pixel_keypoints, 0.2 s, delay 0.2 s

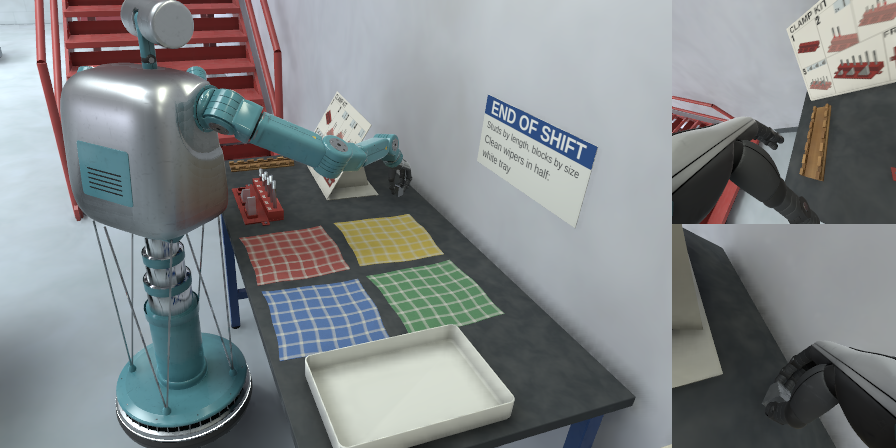R 214 -122 1833, -2 87 49, 70 -34 63, 25, tips 15 25 124, 22 65 125, 4 66 125. L -406 -348 1921, -2 87 49, -44 43 -79, 96, tips 15 12 123, 21 -106 124, 4 -106 125. Base. Camera 834, 2 -87 -49

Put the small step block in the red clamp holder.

R553386481548438484553434479t502515496i499489497m500495499 L385308500 B500500500
